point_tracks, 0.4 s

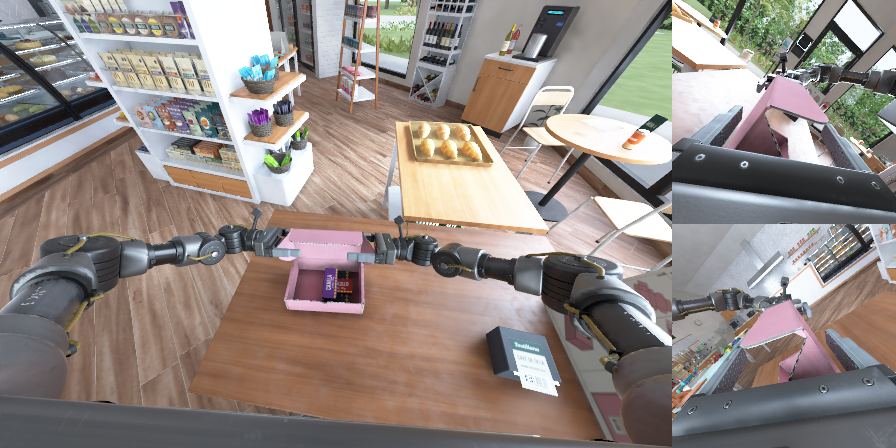R 46 65 662, -100 -5 5, 6 -38 92, 110. L -106 57 670, 100 6 -5, -7 37 -92, 110. Base. Camera 735, 0 -68 -73
0: (391.4, 247.3, 0.657)
1: (350.4, 256.2, 0.602)
2: (350.4, 235.4, 0.722)
10: (260.4, 239.6, 0.677)
11: (294.5, 252.8, 0.610)
12: (304.0, 233.0, 0.730)
base: (0.000, 0.000, 0.000)

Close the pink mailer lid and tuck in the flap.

0: (382.9, 247.7, 0.655)
1: (341.1, 256.6, 0.601)
2: (342.6, 235.7, 0.721)
10: (268.0, 240.7, 0.673)
11: (303.2, 254.2, 0.606)
12: (311.2, 234.1, 0.726)
